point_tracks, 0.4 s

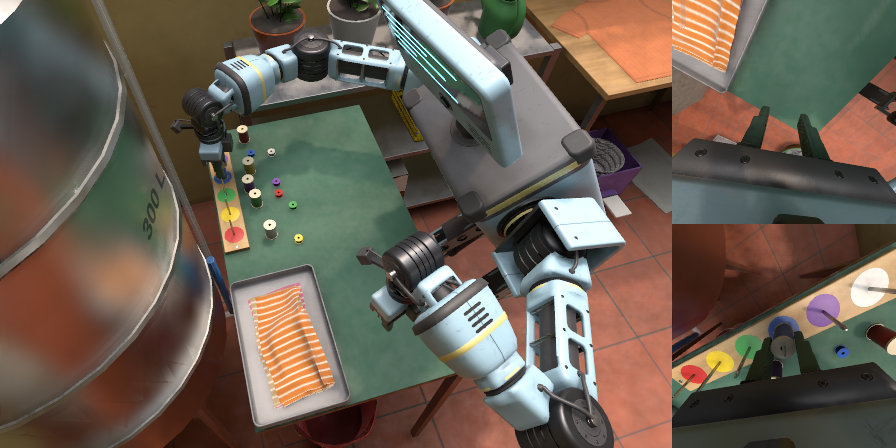R -301 -146 1228, 0 56 83, -2 -83 56, 29. L 115 173 874, 0 57 82, 80 -49 34, 40. Base. Camera 983, 0 -57 -82
0: (210.3, 134.6, 1.128)
1: (219.2, 174.5, 1.215)
2: (221.4, 160.1, 1.242)
10: (404.6, 286.4, 0.775)
11: (408.8, 306.7, 0.885)
12: (384.4, 324.8, 0.864)
base: (0.000, 0.000, 0.000)

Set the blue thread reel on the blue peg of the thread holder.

0: (210.8, 135.2, 1.131)
1: (219.7, 174.5, 1.218)
2: (221.7, 161.0, 1.244)
